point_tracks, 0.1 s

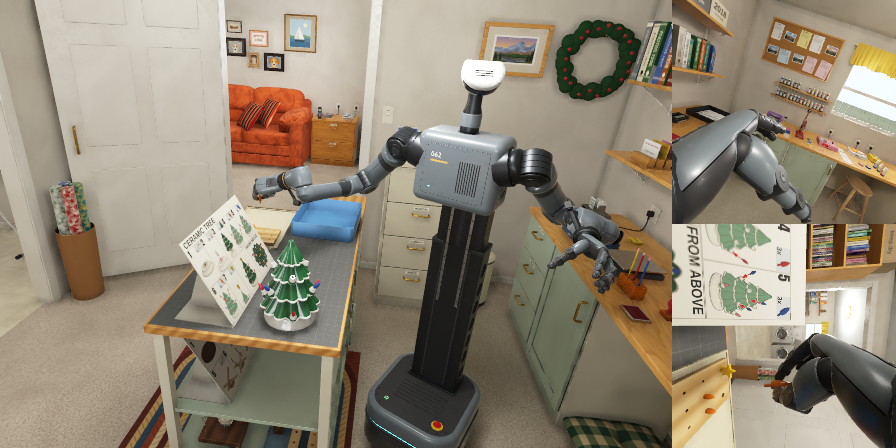R -296 -107 1667, -38 28 88, -92 -6 -38, 0, tips 17 34 123, 24 57 125, 6 44 65, -13 41 58. L 579 114 1037, -77 58 -27, -44 -18 88, 96, tips 17 13 122, 29 -106 123, 6 -107 125, -18 -107 121. Base. Camera 836, 5 -91 -41
0: (266.5, 184.5, 1.562)
1: (261.6, 195.8, 1.671)
2: (256.5, 195.4, 1.663)
3: (0.017, 0.034, 0.123)
4: (0.024, 0.057, 0.125)
5: (0.006, 0.044, 0.065)
6: (-0.013, 0.041, 0.058)
10: (603.6, 240.9, 1.069)
11: (552.5, 263.9, 1.089)
12: (597.1, 277.1, 0.986)
13: (0.017, 0.013, 0.122)
14: (0.029, -0.106, 0.123)
15: (0.006, -0.107, 0.125)
16: (-0.018, -0.107, 0.121)
base: (0.000, 0.000, 0.000)

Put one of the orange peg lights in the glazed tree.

0: (268.3, 171.1, 1.514)
1: (262.2, 182.7, 1.623)
2: (257.1, 182.4, 1.615)
3: (0.018, 0.039, 0.122)
4: (0.024, 0.052, 0.123)
10: (603.6, 240.9, 1.069)
11: (552.5, 263.8, 1.088)
12: (597.1, 277.0, 0.986)
